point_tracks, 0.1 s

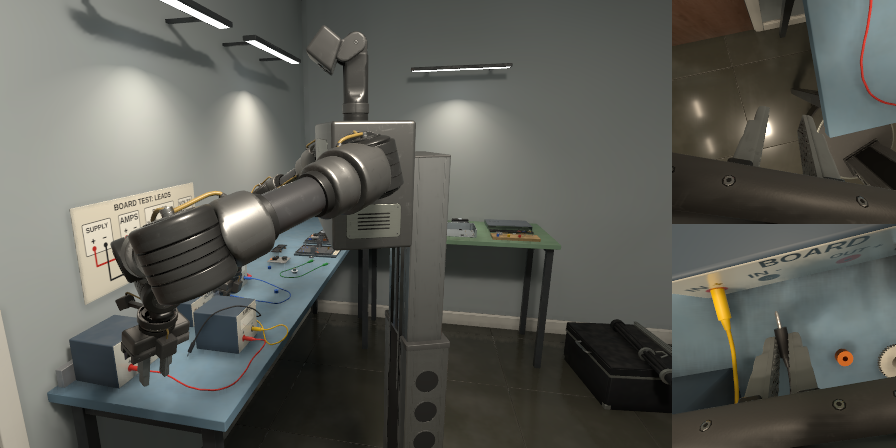R -392 286 1382, -28 92 28, 21 -22 95, 11. L -360 297 795, -22 89 39, 61 -19 77, 30. Base. Camera 630, -1 -97 -22
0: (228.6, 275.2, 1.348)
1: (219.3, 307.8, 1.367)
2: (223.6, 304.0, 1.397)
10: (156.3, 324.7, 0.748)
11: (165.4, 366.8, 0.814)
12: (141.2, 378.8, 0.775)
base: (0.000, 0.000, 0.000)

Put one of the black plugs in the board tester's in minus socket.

0: (224.8, 275.3, 1.351)
1: (216.3, 307.2, 1.375)
2: (219.3, 304.7, 1.394)
10: (156.2, 324.7, 0.748)
11: (165.3, 366.8, 0.814)
12: (141.1, 378.8, 0.776)
